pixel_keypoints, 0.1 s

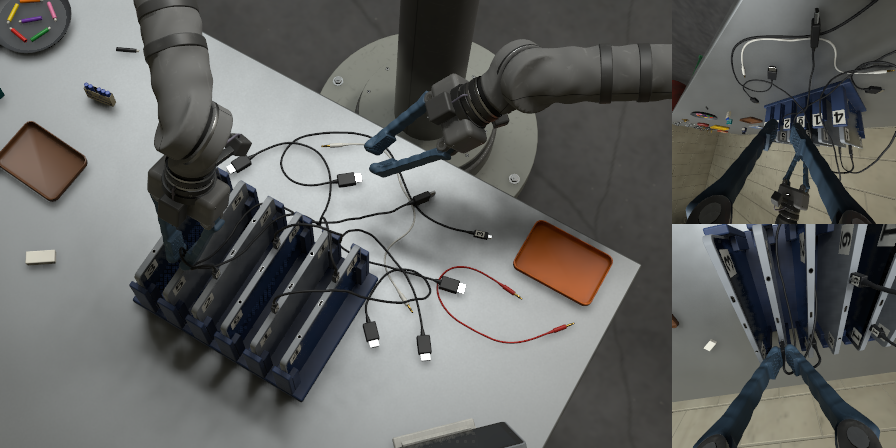R -209 42 1517, -16 62 77, 85 48 -21, 5. L 63 -96 1597, -76 40 52, 19 89 -41, 20. Camera 2444, -2 -36 -93

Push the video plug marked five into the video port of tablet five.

R353467508343543507355553508 L609345500545418500540382500
